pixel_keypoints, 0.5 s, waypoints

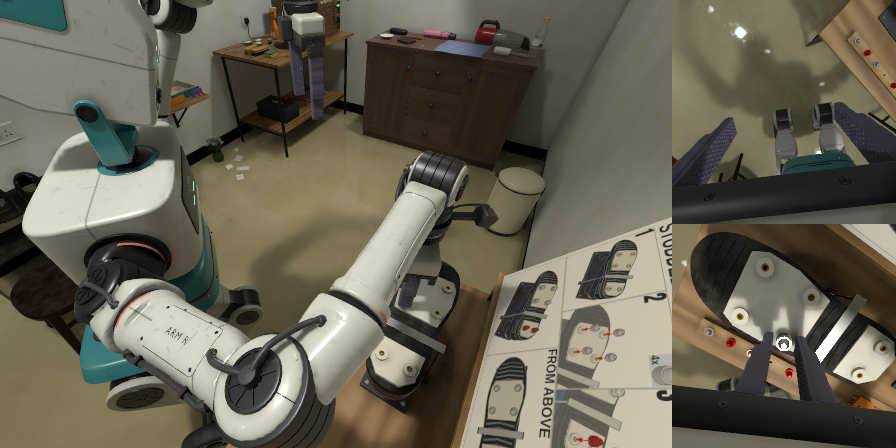R 130 128 569, 1 72 70, -16 69 -71, 28. L -63 -276 676, 0 72 70, 36 65 -67, 128. Base. Camera 660, 0 -72 -70

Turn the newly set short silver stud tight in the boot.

R579538500562588494574613506 L467223500 B500500500
